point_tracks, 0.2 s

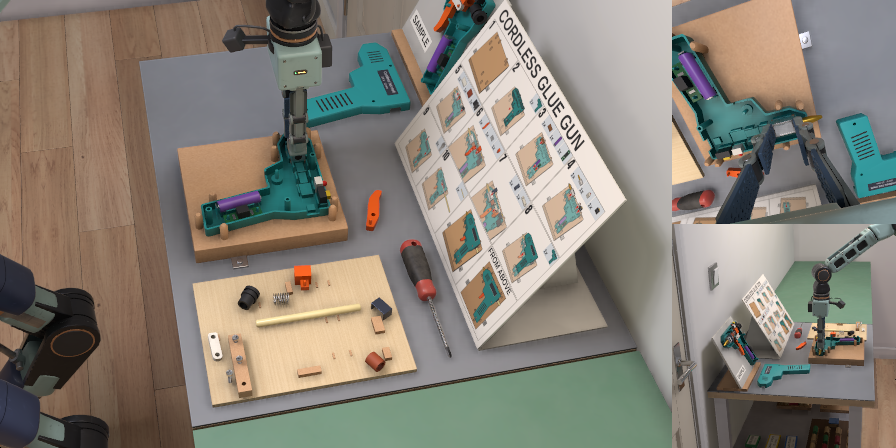R -60 -134 1460, -2 68 73, -21 -72 66, 30. Base. Camera 1880, 3 -68 -73
0: (293.2, 68.3, 1.372)
1: (297.3, 144.0, 1.444)
2: (291.0, 121.7, 1.477)
base: (0.000, 0.000, 0.000)

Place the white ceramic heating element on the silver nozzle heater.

0: (293.2, 68.5, 1.372)
1: (297.9, 146.5, 1.441)
2: (290.4, 119.7, 1.480)
